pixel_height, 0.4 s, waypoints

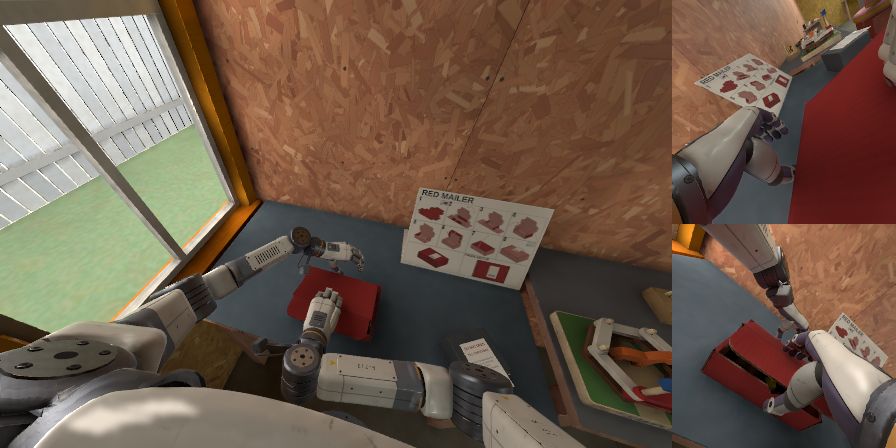R -40 629 259, 9 93 36, 21 -37 91, 84, tips 15 -3 124, 21 96 125, 4 96 125, -13 97 121, -28 97 106. L 50 678 431, 37 93 -6, -93 37 -8, 52, tips 15 -13 125, 21 -80 126, 4 -80 125, -13 -81 122, -27 -83 109. Camera 749, 0 72 70, 100 0 0

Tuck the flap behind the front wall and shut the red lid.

R321311132472500507499t500501499i500500500m500500500r500500500l500500500 L349269070500500500501t501500500i500500500m500500500r500500500l500501500
